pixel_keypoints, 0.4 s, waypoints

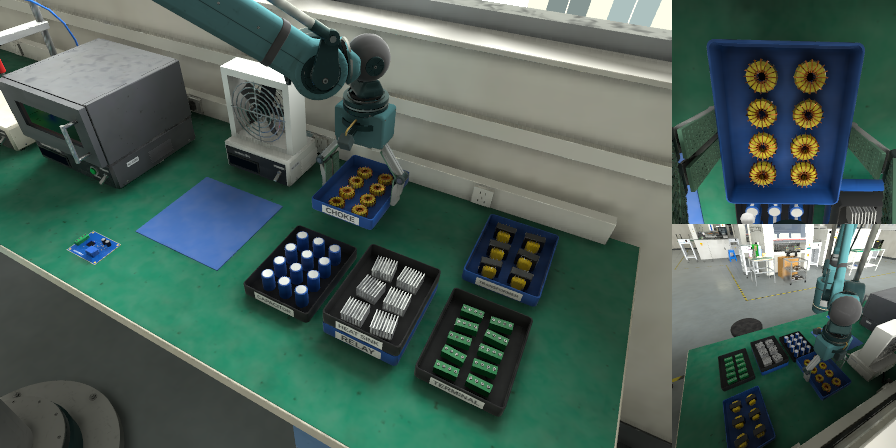R 59 -79 1056, 0 74 67, 87 33 -37, 149. Camera 721, 0 -74 -67

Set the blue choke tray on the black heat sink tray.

R538415367501470379570508377
